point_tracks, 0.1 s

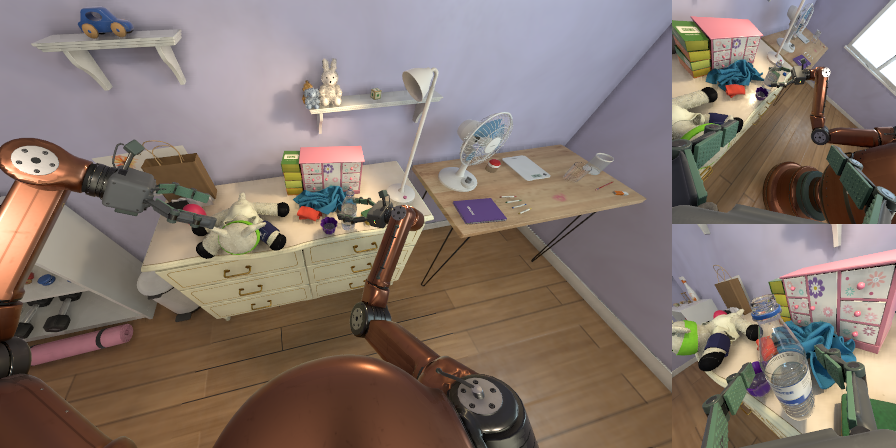R 52 -64 926, -76 -18 63, 58 -63 52, 102. L -308 -34 553, 72 24 65, 51 45 -73, 138. Camera 790, 0 -63 -77
0: (372.6, 211.8, 0.851)
1: (339.2, 216.6, 0.895)
2: (355.5, 199.0, 0.958)
10: (149.2, 193.0, 0.475)
11: (214.2, 223.5, 0.495)
12: (207.2, 197.4, 0.611)

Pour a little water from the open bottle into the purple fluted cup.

0: (380.3, 212.7, 0.830)
1: (345.7, 217.5, 0.874)
2: (361.9, 199.5, 0.937)
10: (149.2, 193.0, 0.474)
11: (214.3, 223.5, 0.495)
12: (207.3, 197.3, 0.610)
